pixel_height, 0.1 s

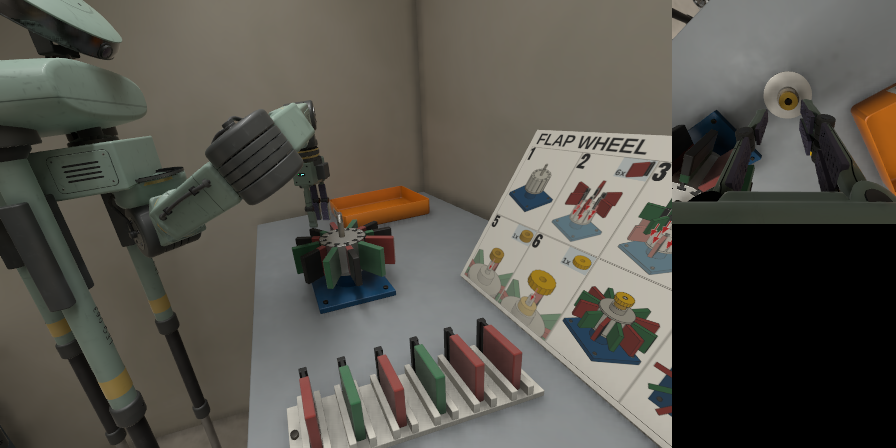R -84 251 774, 0 100 0, 36 0 93, 41. Base. Camera 349, -5 34 94, 99 14 0

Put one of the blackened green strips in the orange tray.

R313203147500523500481 B500500500
